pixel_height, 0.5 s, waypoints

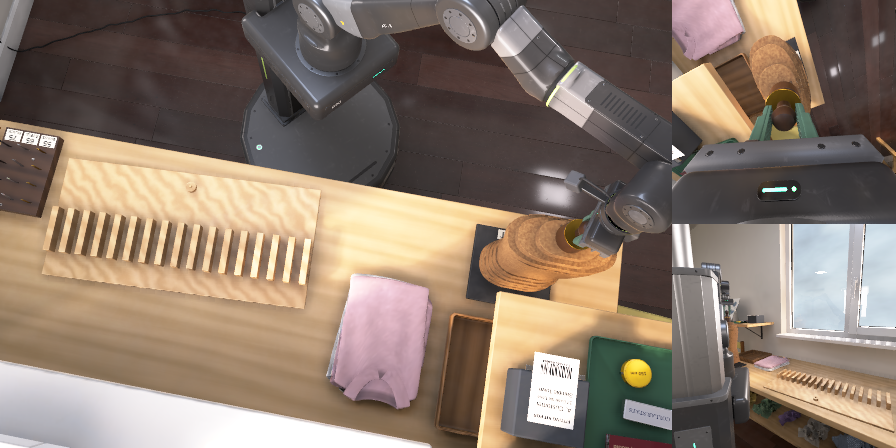R 440 1023 212, 0 100 0, 48 0 88, 32. Base. Camera 1478, 1 98 21, 100 -1 0

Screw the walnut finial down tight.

R585230456500502500515 B500500500
